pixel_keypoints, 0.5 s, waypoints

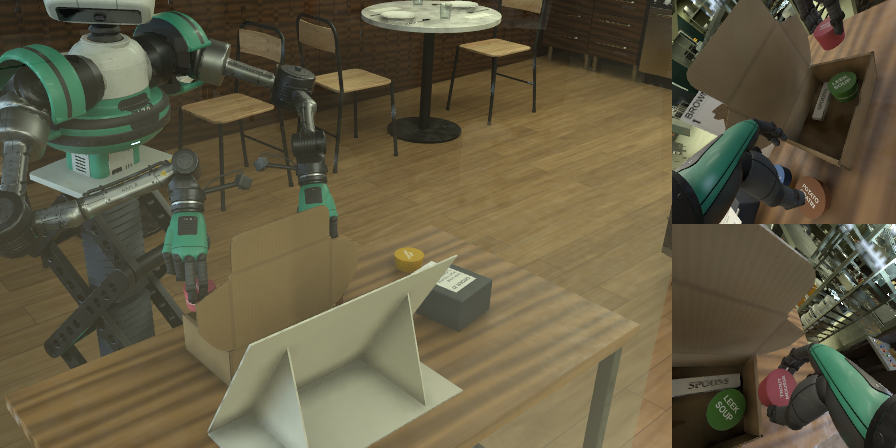R -247 116 1382, -1 90 44, 10 44 -89, 48, tips 15 13 124, 24 76 125, 6 77 125, -10 42 56, -22 42 51. L -47 57 1562, 8 89 45, -6 -44 90, 78, tips 15 0 125, 24 -93 126, 6 -93 125, -10 -40 66, -21 -39 59. Base. Camera 888, 0 -90 -44

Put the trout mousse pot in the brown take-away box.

R410489559411564551414583563t501521496i499489498m500489497r500500500l500500500 L520434558525494557529526556t500505500i500495500m500496500r500500500l501500499 B500500500
